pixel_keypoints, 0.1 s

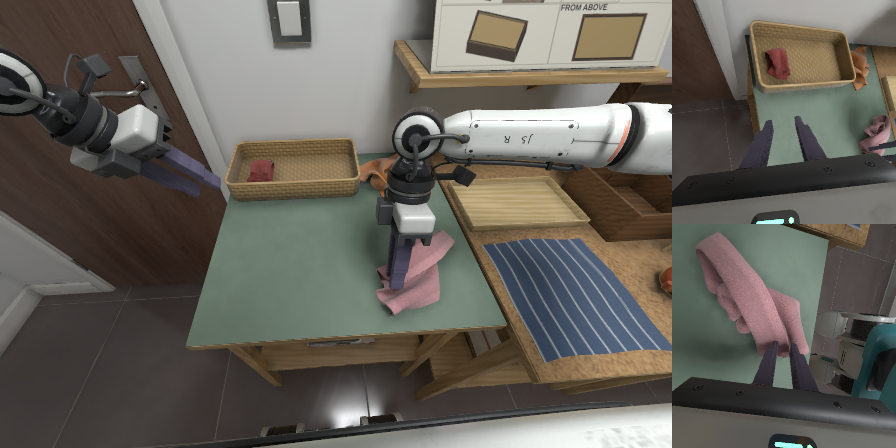R 111 98 476, 0 85 53, 0 53 -85, 22. L -254 -74 485, 33 28 90, 93 -25 -27, 40. Base. Head -5 50. Camera 1274, 0 -64 -77

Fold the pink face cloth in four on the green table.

R566492506555565496559581516 L303391500 B500500500
